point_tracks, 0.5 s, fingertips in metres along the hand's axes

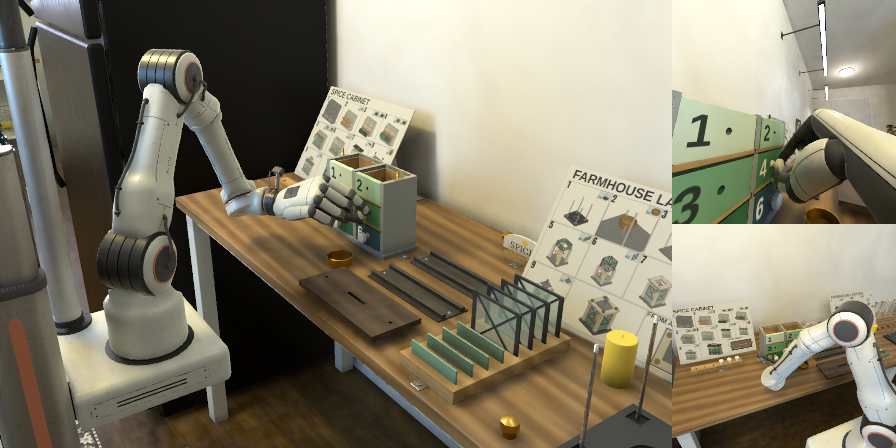R 54 -22 1576, 88 43 19, 38 -42 -82, 8, tips 22 46 176, 22 89 178, 10 64 89, -14 61 79, -31 60 72. Base. Camera 694, -2 -92 -39
0: (312.6, 191.0, 1.554)
1: (355.6, 216.2, 1.588)
2: (360.5, 210.9, 1.564)
3 thumb: (0.022, 0.046, 0.176)
4 index: (0.022, 0.089, 0.178)
5 middle: (0.010, 0.064, 0.089)
6 ring: (-0.014, 0.061, 0.079)
7 little: (-0.031, 0.060, 0.072)
base: (0.000, 0.000, 0.000)

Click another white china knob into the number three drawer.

0: (312.8, 191.0, 1.554)
1: (354.6, 217.4, 1.593)
2: (361.7, 209.8, 1.559)
3 thumb: (0.022, 0.037, 0.176)
4 index: (0.022, 0.096, 0.178)
5 middle: (0.009, 0.063, 0.098)
6 ring: (-0.014, 0.058, 0.086)
7 little: (-0.030, 0.054, 0.080)
